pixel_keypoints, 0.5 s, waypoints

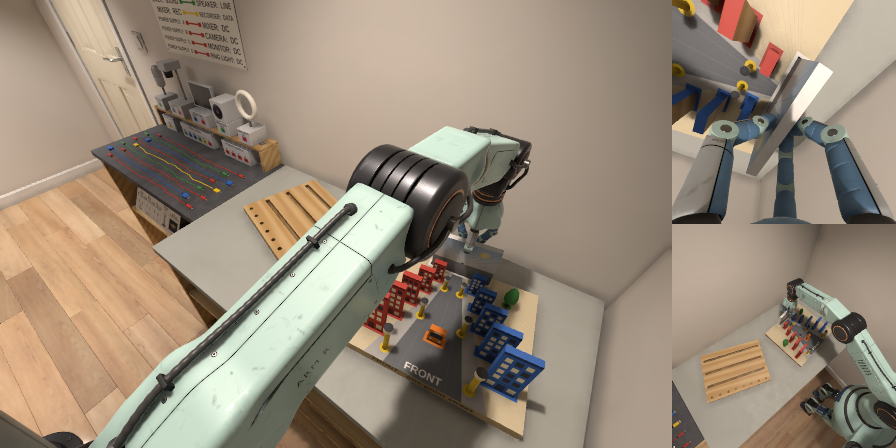R 327 47 744, 8 69 72, 49 -65 58, 8, tips 0 -19 146, 6 7 143, -6 7 143. Base. Camera 683, -3 -74 -67

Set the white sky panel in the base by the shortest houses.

R647478503631534508633525502t500513494i494492496m507493495
